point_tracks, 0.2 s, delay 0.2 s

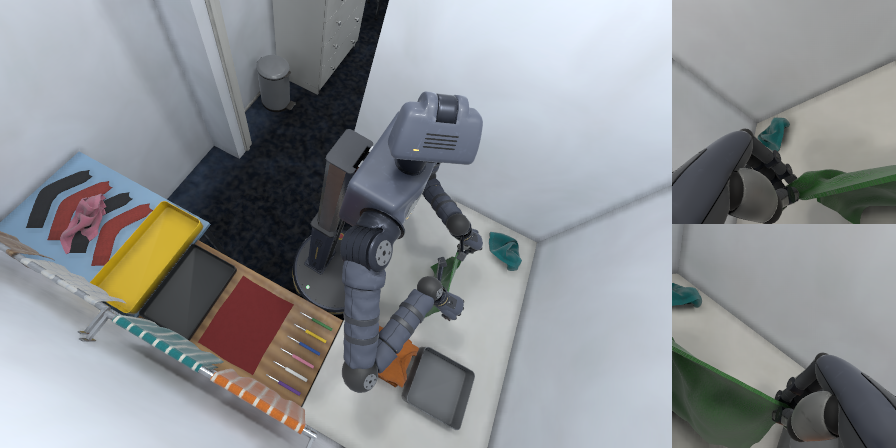R 386 282 1061, 3 35 94, 93 35 -16, 0, tips 15 43 124, 22 51 126, 3 49 126, -13 47 121, -28 49 109. L 491 103 1162, -7 38 92, -99 -13 -2, 0, tips 17 -37 124, 22 -53 126, 4 -48 126, -13 -47 122, -28 -49 110. Base. Camera 2085, 12 -37 -92
0: (455.9, 298.9, 0.948)
1: (441.3, 301.5, 1.063)
2: (446.8, 303.7, 1.059)
3: (0.015, 0.043, 0.124)
4: (0.022, 0.051, 0.126)
5: (0.003, 0.049, 0.126)
6: (-0.013, 0.047, 0.121)
7: (-0.028, 0.049, 0.109)
10: (477.0, 239.3, 1.051)
11: (458.9, 249.2, 1.162)
12: (464.0, 249.9, 1.162)
13: (0.017, -0.037, 0.124)
14: (0.022, -0.053, 0.126)
15: (0.004, -0.048, 0.126)
16: (-0.013, -0.047, 0.122)
17: (-0.028, -0.049, 0.110)
base: (0.000, 0.000, 0.000)

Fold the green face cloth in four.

0: (459.8, 304.8, 0.976)
1: (442.9, 305.7, 1.090)
2: (448.2, 307.9, 1.088)
3: (0.022, 0.086, 0.096)
4: (0.017, 0.023, 0.111)
5: (0.006, 0.034, 0.117)
10: (479.0, 245.4, 1.083)
11: (459.7, 254.2, 1.193)
12: (464.5, 254.9, 1.194)
13: (0.022, -0.082, 0.096)
14: (0.019, -0.027, 0.112)
15: (0.005, -0.034, 0.117)
17: (-0.028, -0.050, 0.110)
